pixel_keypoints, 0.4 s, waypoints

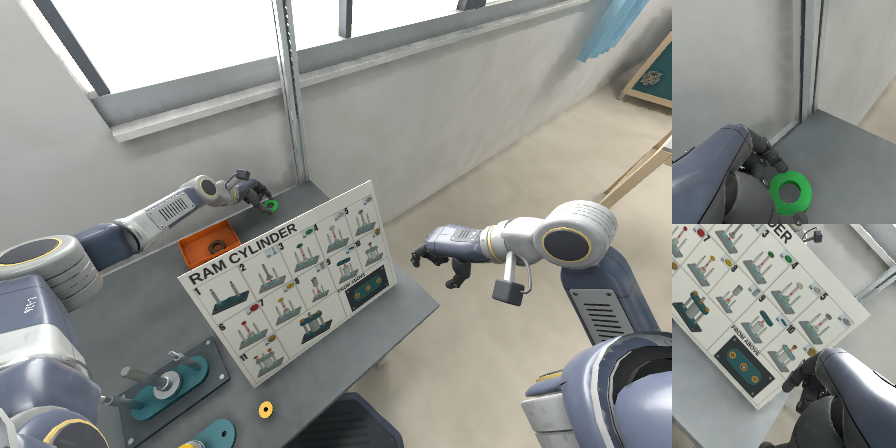R 194 97 512, 0 64 77, -77 -49 41, 37, tips 15 11 124, 15 83 126, 6 43 74, -10 40 66, -21 39 60. L -212 -64 817, 54 50 68, 10 76 -64, 28, tips 16 -16 124, 15 -75 125, 6 -44 68, -10 -41 60, -22 -40 55. Base. Head -5 50. Camera 647, 0 -64 -77

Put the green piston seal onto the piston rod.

R617517499610585497582558502t500500500m500500500r500500500l500500500 L388415407420463416422451407t501494499i500506499m500500500r500500500l500500500 B500500500
